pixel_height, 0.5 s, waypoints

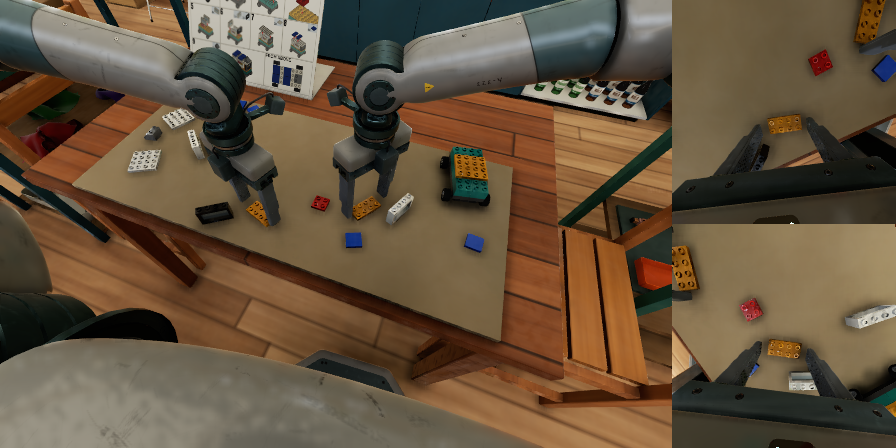R 60 471 365, 0 100 0, 82 0 58, 82. L -158 473 351, 0 100 0, 76 0 -65, 82. Base. Camera 514, 0 84 54, 100 0 0

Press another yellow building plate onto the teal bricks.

R365200041500500500500 L258205040500500500500 B500500500
